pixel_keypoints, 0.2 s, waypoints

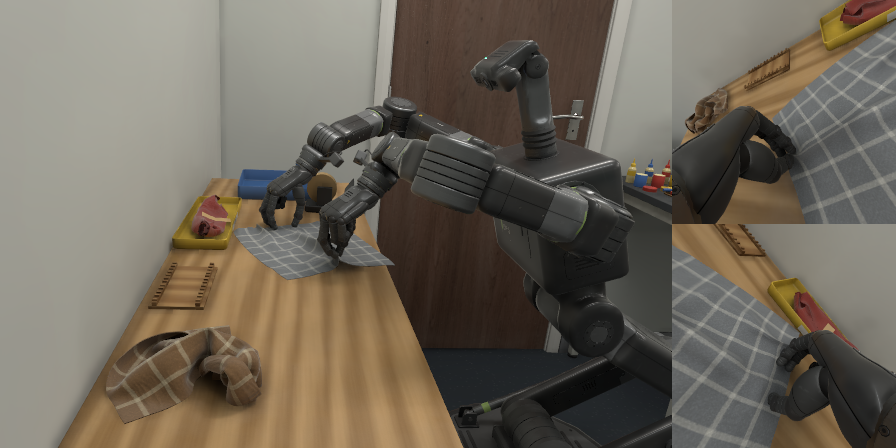R -125 -3 1298, -7 95 29, -90 6 -44, 38, tips 15 20 124, 24 73 125, 6 73 125, -10 40 66, -22 39 59. L -1 53 1081, -8 94 32, 89 -7 45, 0, tips 14 -40 123, 23 -52 126, 6 -52 124, -10 -43 56, -22 -42 51. Base. Camera 1231, 6 -95 -32

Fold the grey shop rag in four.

R450427501454499498440500505t500511500i500488500m500488500r500500500l500500500 L504452500t503480492i498512495m500509496r499500500l500500500 B500500500
